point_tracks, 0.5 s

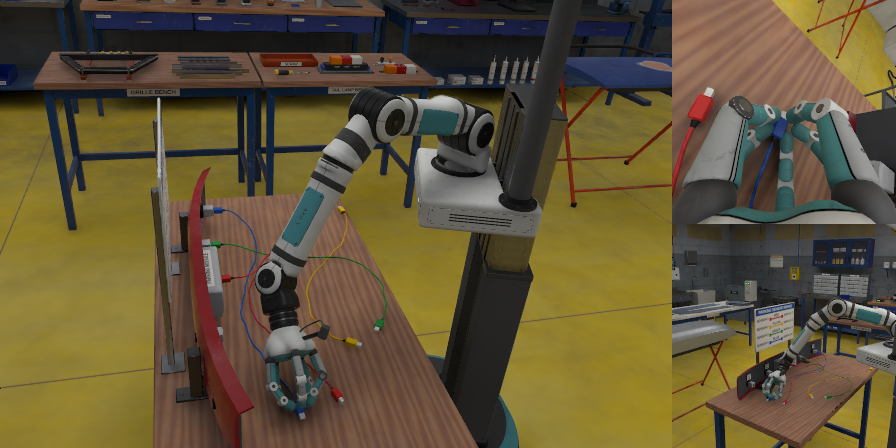R -72 351 1147, 21 93 -30, -98 21 -2, 22, tips 0 -20 144, 17 -5 142, 10 14 142, -9 18 143, -18 -9 143. Base. Camera 910, 7 -87 -50
0: (286.8, 341.6, 1.183)
1: (308.7, 399.9, 1.147)
2: (287.6, 404.6, 1.146)
3: (0.000, -0.020, 0.144)
4: (0.017, -0.005, 0.142)
5: (0.010, 0.014, 0.142)
6: (-0.009, 0.018, 0.143)
7: (-0.018, -0.009, 0.143)
base: (0.000, 0.000, 0.000)

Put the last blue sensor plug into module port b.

0: (287.4, 329.6, 1.167)
1: (308.6, 388.6, 1.131)
2: (289.3, 393.0, 1.131)
4: (0.016, -0.005, 0.142)
5: (0.010, 0.013, 0.142)
6: (-0.009, 0.013, 0.141)
7: (-0.016, -0.005, 0.141)
